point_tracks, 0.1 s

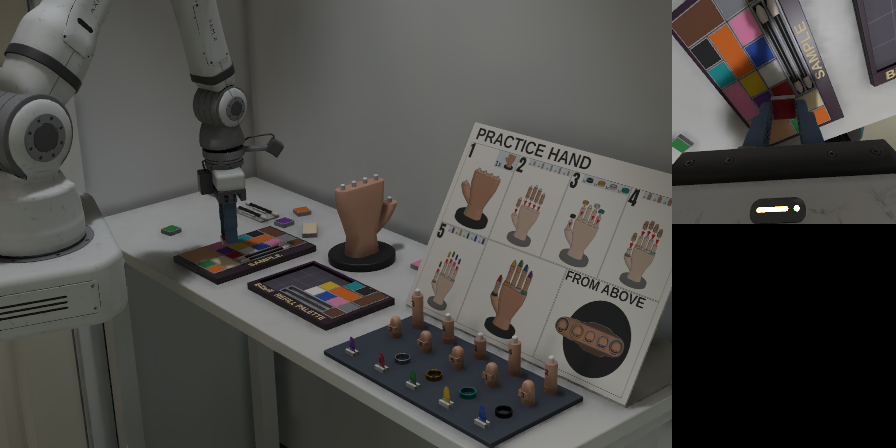R -182 14 1899, 3 93 36, 28 34 -90, 27. Base. Camera 737, -4 -93 -35
0: (223.5, 164.1, 1.855)
1: (225.6, 226.3, 1.920)
2: (230.9, 235.9, 1.878)
base: (0.000, 0.000, 0.000)

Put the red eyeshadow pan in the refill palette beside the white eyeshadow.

0: (248.8, 171.8, 1.812)
1: (248.6, 236.0, 1.874)
2: (258.4, 244.7, 1.836)
